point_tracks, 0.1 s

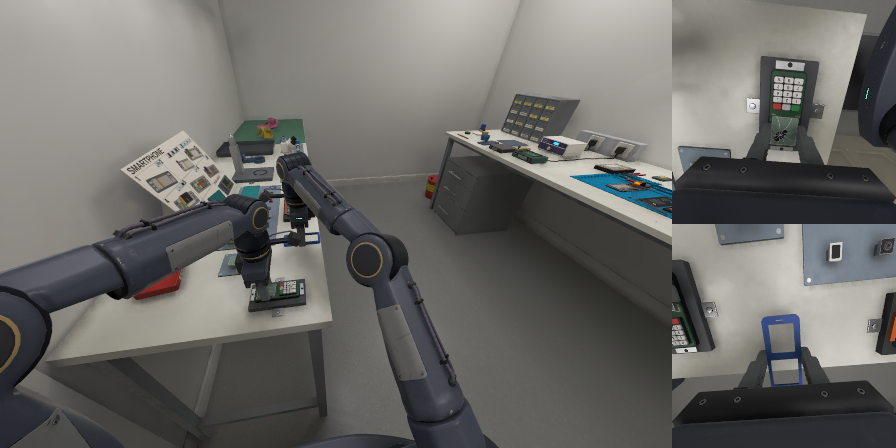R -106 39 694, 0 81 59, -15 -58 80, 47. L -175 162 562, 0 81 58, 15 58 -80, 35. Base. Camera 497, 0 -81 -59
0: (297.1, 202.2, 0.623)
1: (301.2, 242.7, 0.667)
2: (300.6, 229.2, 0.720)
10: (255.0, 252.3, 0.492)
11: (263.9, 296.7, 0.540)
12: (266.1, 278.9, 0.584)
base: (0.000, 0.000, 0.000)

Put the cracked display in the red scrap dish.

0: (297.0, 202.2, 0.623)
1: (301.1, 241.6, 0.671)
2: (300.6, 230.1, 0.716)
10: (253.8, 249.5, 0.487)
11: (263.0, 293.6, 0.537)
12: (265.0, 277.7, 0.576)
